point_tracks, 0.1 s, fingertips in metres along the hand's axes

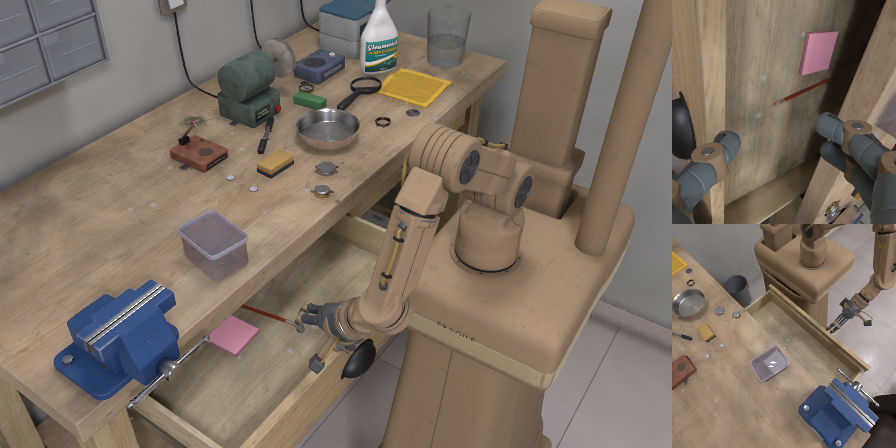R -31 177 1090, -43 29 86, -76 -63 -17, 45, tips 0 -33 122, 10 25 123, -10 28 123. Camera 1007, -1 -78 -63
0: (349.0, 320.0, 0.988)
1: (331.2, 344.2, 1.096)
2: (300.5, 319.9, 1.085)
3 thumb: (0.000, -0.033, 0.122)
4 index: (0.010, 0.025, 0.123)
5 middle: (-0.010, 0.028, 0.123)

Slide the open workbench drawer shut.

0: (365.6, 342.2, 0.984)
1: (337.6, 355.8, 1.092)
2: (311.5, 337.0, 1.075)
3 thumb: (0.000, -0.028, 0.122)
4 index: (0.010, 0.020, 0.123)
5 middle: (-0.010, 0.023, 0.123)
